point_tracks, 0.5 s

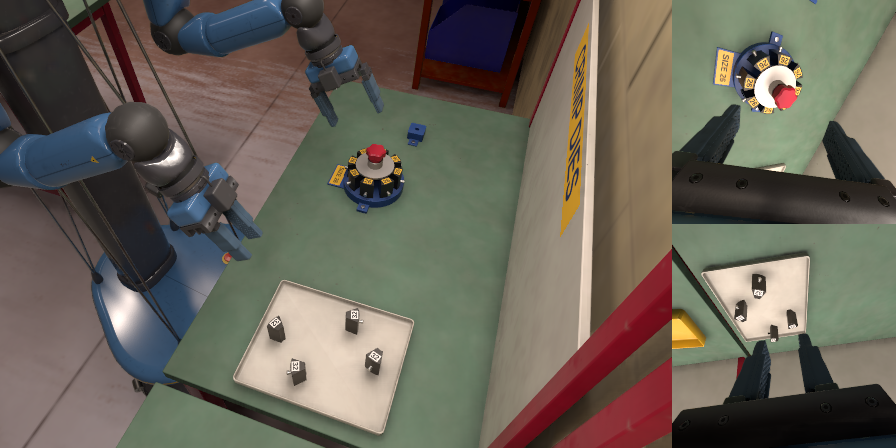R -139 28 733, 51 65 56, 28 -74 60, 34. L 39 -228 965, 44 70 57, 87 -17 -47, 94. Camera 800, 0 -63 -78
0: (191.8, 187.2, 0.665)
1: (237.7, 254.8, 0.716)
2: (251.5, 228.1, 0.749)
10: (327.6, 57.9, 0.897)
11: (379.7, 102.8, 0.939)
12: (329.8, 118.2, 0.992)

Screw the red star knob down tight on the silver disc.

done
